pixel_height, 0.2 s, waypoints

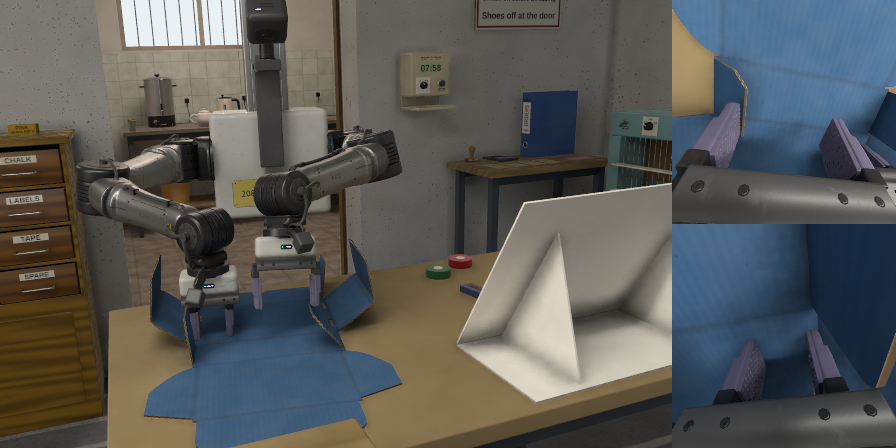R -226 416 952, 0 100 0, -98 0 -18, 44. L -93 352 913, 0 97 -26, -98 -5 -19, 82. Base. Camera 431, -1 24 97, 100 3 0

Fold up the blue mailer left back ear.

R212333003500500500500 L289281106501500501500 B500501500
